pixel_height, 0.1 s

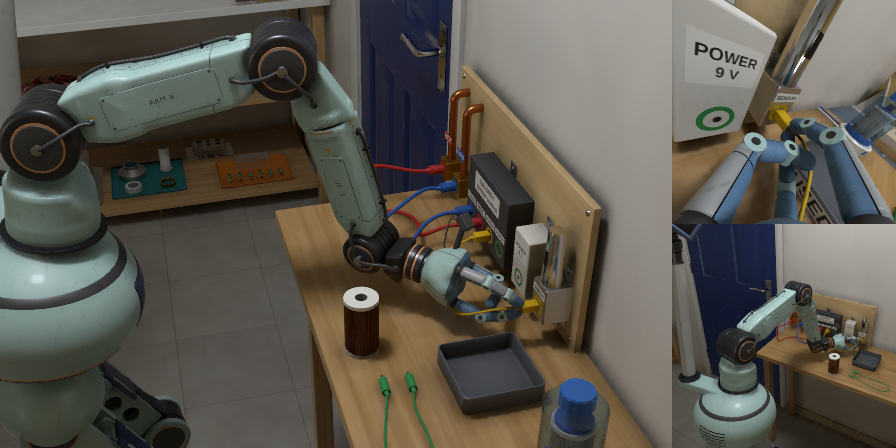R 251 849 1107, 86 11 -50, -50 4 -86, 20, tips 0 26 111, 9 11 148, -9 11 149. Base. Camera 920, -2 53 85, 100 3 0

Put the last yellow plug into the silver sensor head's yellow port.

R520298073500498500486t500500500i494491496m507492496 B500500500
